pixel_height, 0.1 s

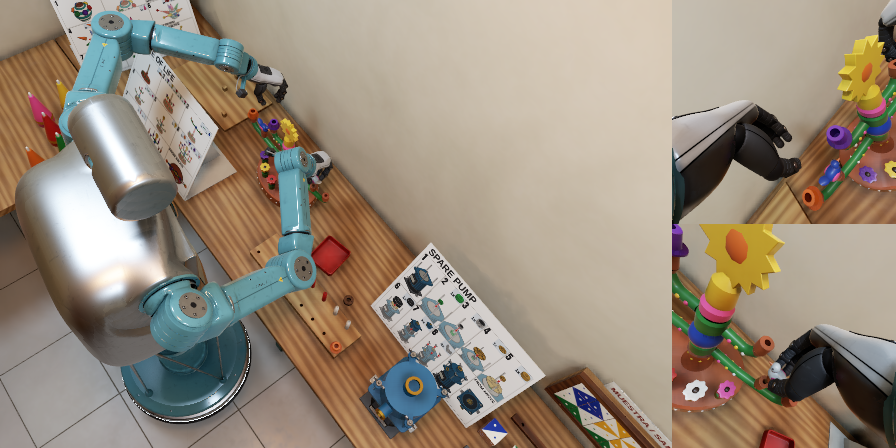R 70 1338 824, 0 100 0, 74 0 67, 17, tips 15 29 125, 21 61 126, 4 61 126. L -66 1269 1037, 1 100 -1, -91 0 -42, 29, tips 15 -25 124, 21 -69 126, 4 -69 125. Base. Camera 1532, 9 89 45, 100 -10 0

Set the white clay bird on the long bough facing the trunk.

R314176191500500500485t500508498i500496498m500497499 L270099262500500500501t500500500i500500500m500500500
